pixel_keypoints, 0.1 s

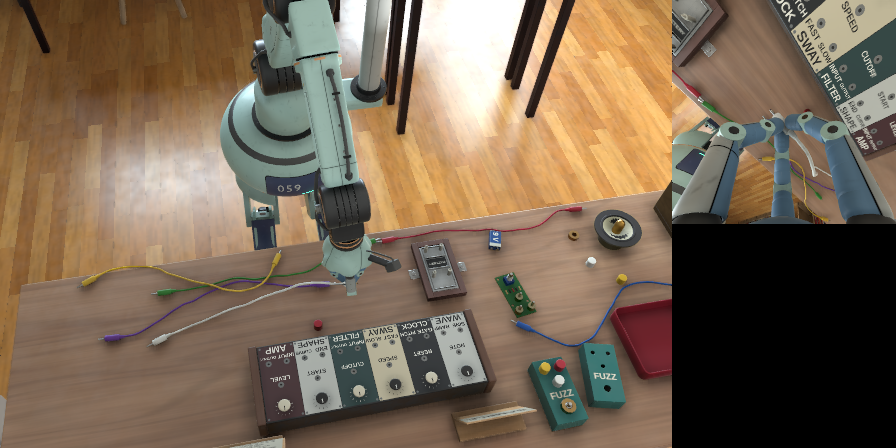R 26 110 1231, 5 57 82, -82 49 -29, 6, tips 0 -9 144, 11 4 145, -12 4 145. Base. Camera 1199, 1 -60 -80

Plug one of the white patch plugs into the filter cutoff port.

R523533477518589473512597471t500502499i491498495m509498496
